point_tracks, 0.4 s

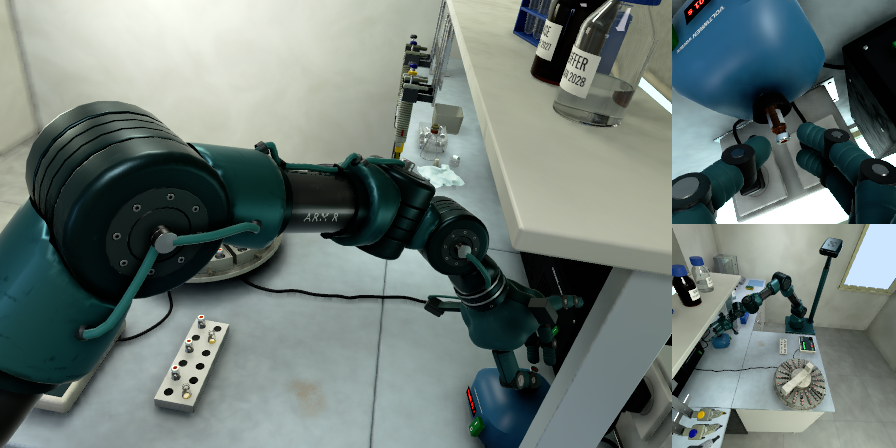R 265 188 676, 57 71 41, 49 -69 53, 18, tips 0 -19 144, 35 102 129, 12 17 146, -12 17 146, -35 102 129. Camera 1525, 11 -83 -55
0: (494.6, 306.3, 0.627)
1: (530.3, 376.7, 0.666)
2: (538.2, 352.7, 0.686)
3: (0.000, -0.019, 0.144)
4: (0.035, 0.102, 0.129)
5: (0.012, 0.017, 0.146)
6: (-0.012, 0.017, 0.146)
7: (-0.035, 0.102, 0.129)

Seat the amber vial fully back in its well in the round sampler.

0: (494.6, 306.3, 0.627)
1: (531.4, 373.2, 0.669)
2: (537.1, 356.0, 0.684)
3: (0.000, -0.014, 0.144)
5: (0.012, 0.011, 0.146)
6: (-0.012, 0.010, 0.147)
